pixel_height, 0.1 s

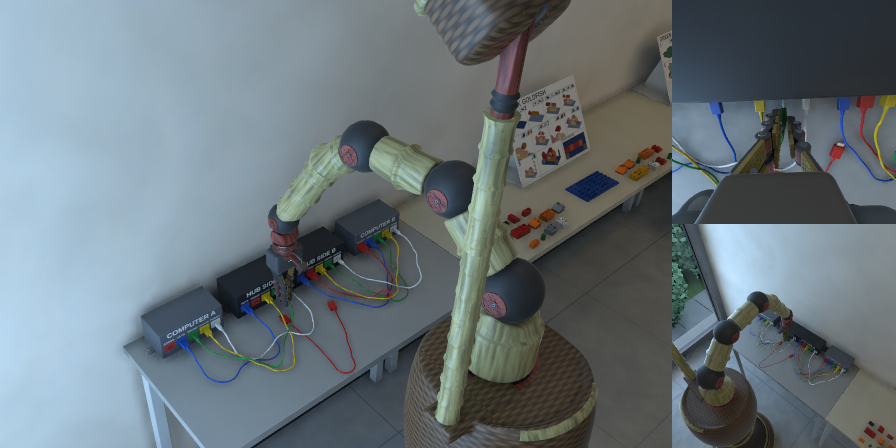R -107 1376 1461, 0 100 1, 76 0 65, 9. Base. Camera 1423, 2 61 79, 100 -3 0

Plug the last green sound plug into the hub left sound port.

R284295047500500500491 B500500500
